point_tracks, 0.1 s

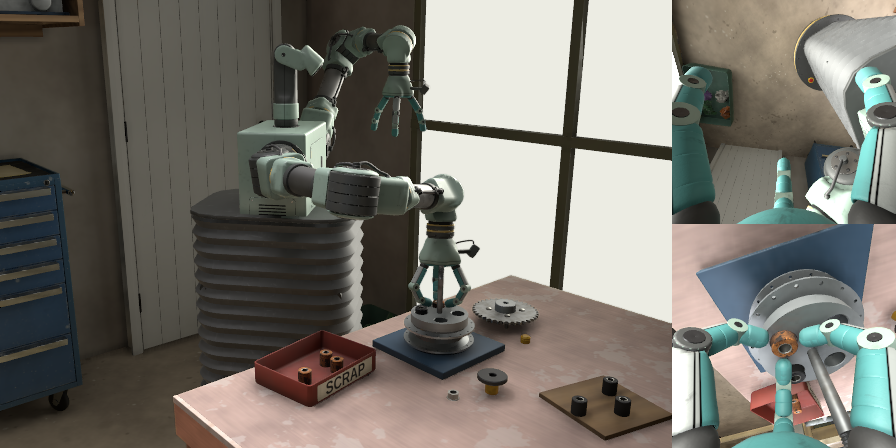R 221 176 1463, -1 99 10, -8 10 -99, 34, tips 0 -25 132, 21 13 133, -22 12 132. L 176 -275 1943, 0 97 26, -17 25 -95, 142, tips 0 82 147, 71 -41 147, -71 -41 147. Base. Camera 636, 0 -97 -26
0: (438.8, 249.4, 1.451)
1: (436.3, 301.7, 1.490)
2: (438.0, 307.1, 1.437)
3: (0.000, -0.025, 0.132)
4: (0.021, 0.013, 0.133)
5: (-0.022, 0.012, 0.132)
10: (397.3, 84.8, 1.912)
11: (394.0, 130.9, 1.865)
12: (398.5, 124.1, 2.020)
13: (0.000, 0.082, 0.147)
14: (0.071, -0.041, 0.147)
15: (-0.071, -0.041, 0.147)
base: (0.000, 0.000, 0.000)

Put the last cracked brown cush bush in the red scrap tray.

0: (438.6, 250.3, 1.451)
1: (436.1, 302.6, 1.489)
2: (437.8, 307.9, 1.437)
3: (0.000, -0.023, 0.133)
4: (0.019, 0.012, 0.133)
5: (-0.020, 0.011, 0.132)
10: (397.3, 84.8, 1.912)
11: (394.0, 130.9, 1.866)
12: (398.5, 124.1, 2.020)
